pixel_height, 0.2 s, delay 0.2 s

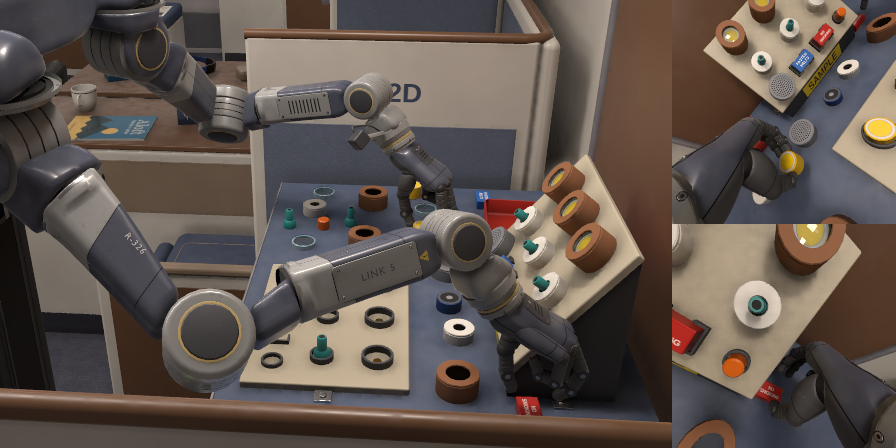R 251 643 816, 0 100 0, 99 0 -13, 42, tips 15 18 124, 24 75 125, 6 75 125, -10 40 66, -21 39 60. L 151 633 1240, 0 100 0, -90 0 43, 28, tips 15 -25 124, 24 -68 125, 6 -67 125, -9 -40 60, -21 -39 54. Base. Camera 699, 0 46 89, 100 0 0

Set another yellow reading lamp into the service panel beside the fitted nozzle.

R534384056500500500499t500500500m500500500r500500500l500500500 L413242077500511500485t502484496i499508498m500508498r500499498l500499499 B500500500
